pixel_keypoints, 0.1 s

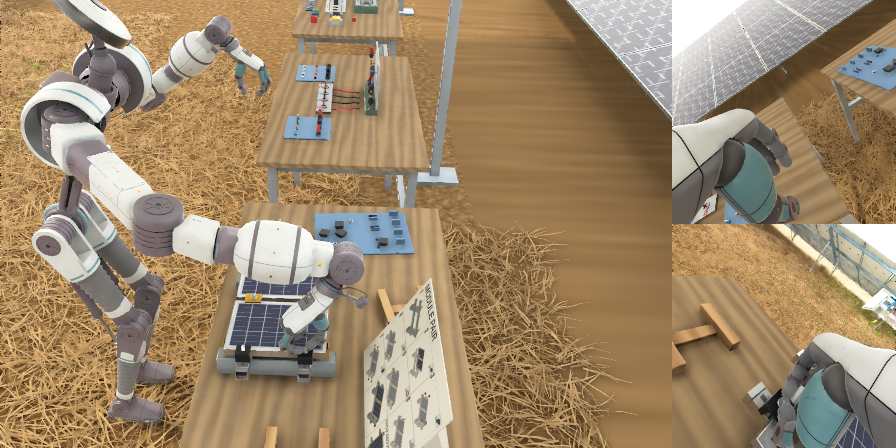R -78 306 1532, -1 82 58, -93 20 -30, 1, tips 23 42 133, 27 72 135, 9 55 79. L -318 -509 2404, -2 82 57, -100 -3 2, 40, tips 21 -28 153, 33 -89 155, 9 -88 155. Base. Camera 1232, 2 -83 -56

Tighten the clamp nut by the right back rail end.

R467631499471685497465687500t503512494i502489494m500500500 L414255500409300500423300500t500500500i500500500 B500500500
